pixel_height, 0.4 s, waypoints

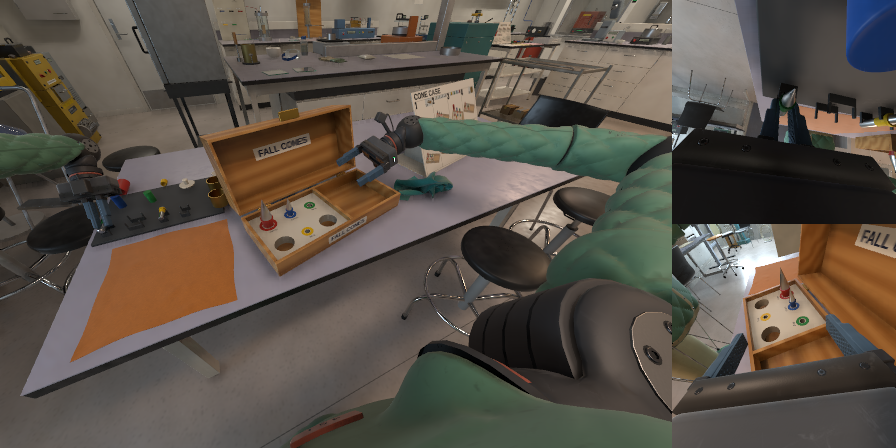R 43 322 562, -83 36 -42, -45 0 89, 110. L -647 425 455, 29 72 -63, 91 0 42, 13. Base. Head -29 43. Camera 464, 0 68 73, 100 0 0

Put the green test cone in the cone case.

L090211088503499501488 B500500500
